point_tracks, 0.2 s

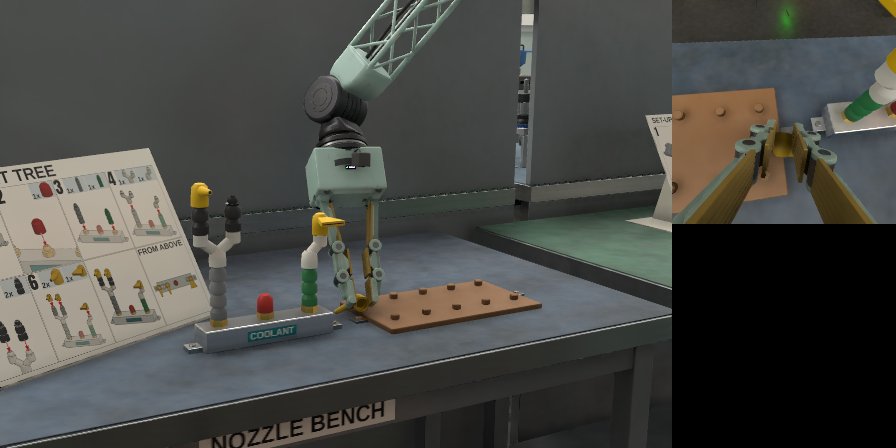R 40 109 1506, 12 94 -33, -97 4 -24, 24. Base. Camera 1263, 1 -98 -21
0: (350.3, 220.9, 1.546)
1: (372.4, 289.2, 1.511)
2: (346.5, 290.7, 1.501)
base: (0.000, 0.000, 0.000)

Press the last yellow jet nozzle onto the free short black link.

0: (350.5, 195.0, 1.534)
1: (363.8, 264.6, 1.499)
2: (352.1, 264.7, 1.493)
